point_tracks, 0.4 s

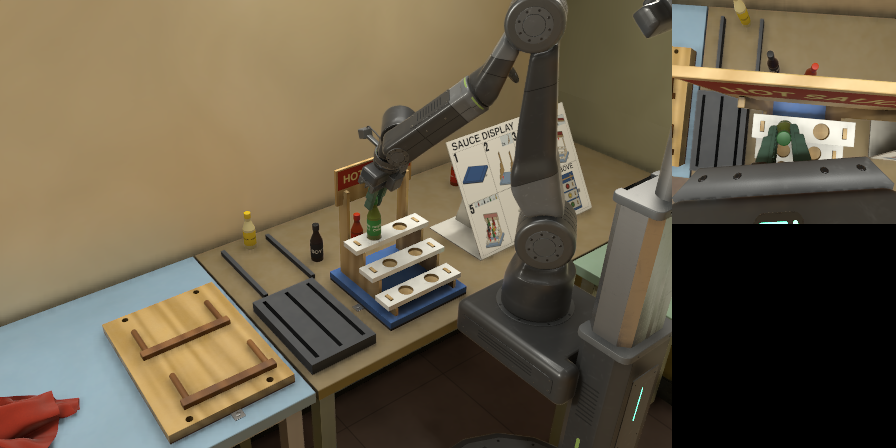R 88 -52 1572, -21 68 71, 72 -39 58, 17. Base. Camera 1844, -3 -85 -53
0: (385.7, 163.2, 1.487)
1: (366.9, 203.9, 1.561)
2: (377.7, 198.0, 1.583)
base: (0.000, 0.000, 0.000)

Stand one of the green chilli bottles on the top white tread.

0: (385.8, 166.5, 1.491)
1: (369.6, 205.6, 1.570)
2: (375.4, 202.4, 1.581)
